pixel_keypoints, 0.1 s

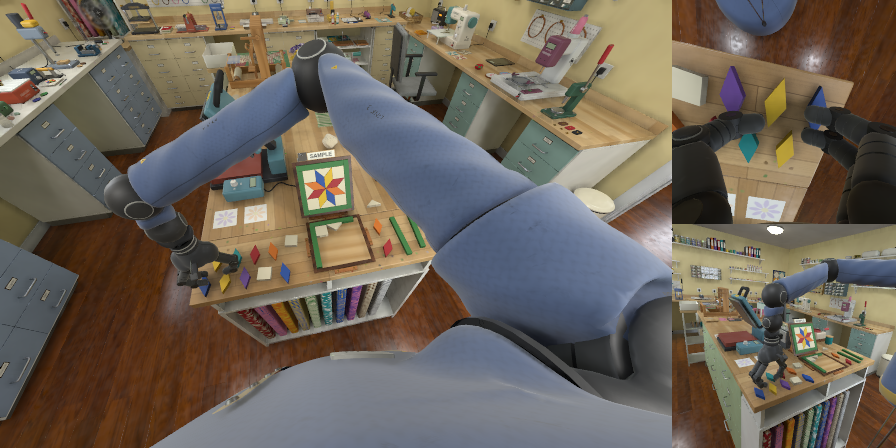R -382 166 717, 1 61 79, -94 29 -21, 44, tips 0 -34 158, 15 33 160, -15 33 160. Base. Head -12 53. Camera 713, 0 -60 -80

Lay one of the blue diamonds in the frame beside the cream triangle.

R347558480380579485355591480t500500500i500500500m500500500 B500500500
